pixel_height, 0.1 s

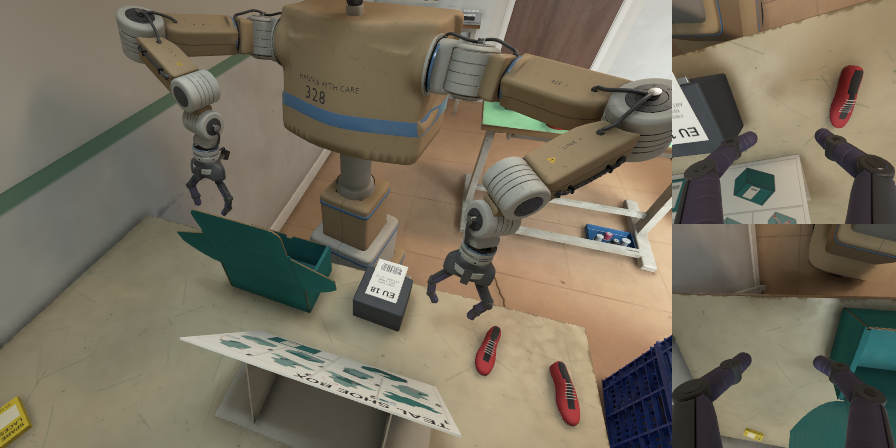R -357 568 653, -19 97 -12, 92 14 -37, 66, tips 0 -43 146, 0 39 147. L 229 619 367, -10 99 -12, 86 3 -50, 61, tips 0 41 146, 0 -37 147. Base. Camera 735, -2 70 71, 100 3 0

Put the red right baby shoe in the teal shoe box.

R210205167500500500490t500503500i500499500 L482317112497504499491t500495499i500513498
